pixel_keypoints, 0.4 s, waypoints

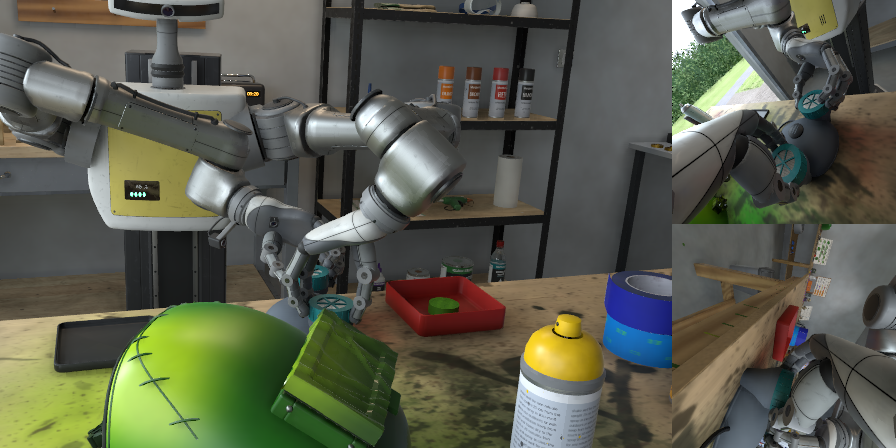R -43 78 1048, 27 66 -70, 95 -5 32, 53, tips 13 17 134, 25 86 135, 7 86 135, -11 79 131. L -4 108 929, -7 96 27, 93 16 -34, 51, tips 13 -18 134, 24 -86 136, 5 -85 135, -11 -79 131. Camera 433, 5 -96 -28

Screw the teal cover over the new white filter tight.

R452497499451580501489575497t500523496i499484498m500489497r500500500 L502490501516629501478615502t501475495i500517498m501510498r500500500
